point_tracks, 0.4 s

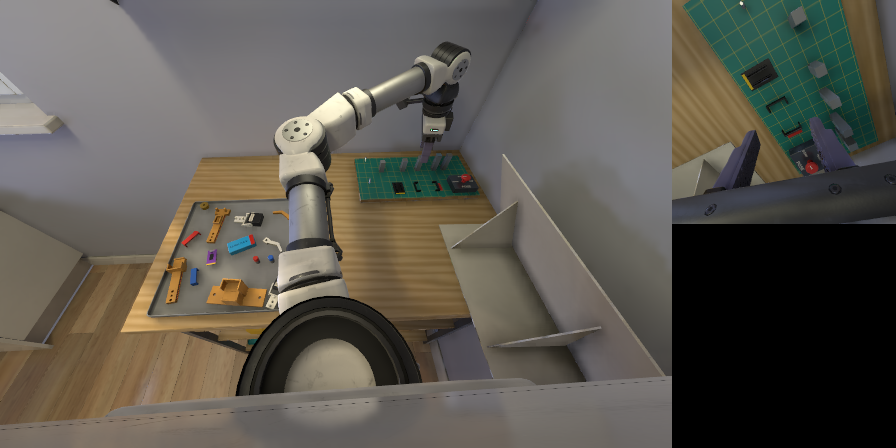R 259 -214 657, 10 55 83, 20 -83 52, 56. Base. Head -3 54. Camera 570, 0 -58 -81
0: (434.2, 110.5, 0.558)
1: (423.4, 158.8, 0.638)
2: (423.3, 141.8, 0.677)
base: (0.000, 0.000, 0.000)
head: (-0.058, 0.949)

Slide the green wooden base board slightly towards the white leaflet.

0: (415.9, 119.5, 0.653)
1: (409.0, 161.3, 0.728)
2: (404.0, 147.0, 0.773)
